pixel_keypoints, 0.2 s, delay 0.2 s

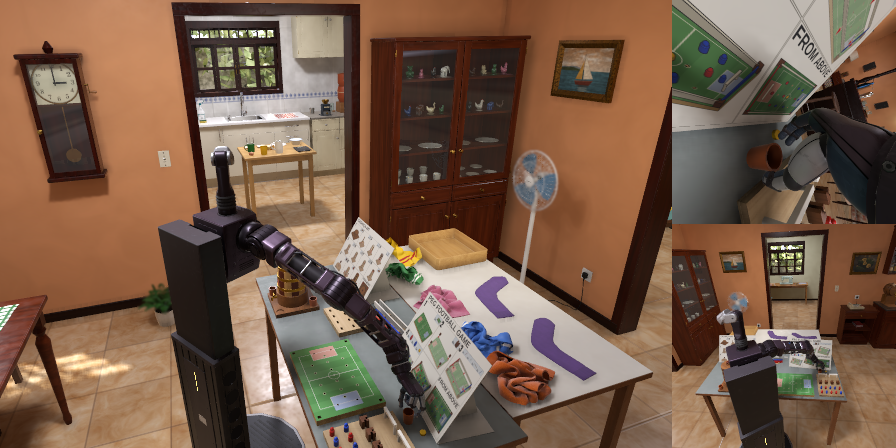R 232 584 1404, -21 97 12, 76 23 -60, 46, tips 13 10 104, 20 69 106, 5 69 106, -8 34 55, -18 33 50. Base. Camera 1127, -2 -93 -38

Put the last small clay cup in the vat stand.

R579727505564773502578785508t499507500i500492500m500491500r500500499l500500500 B500500500
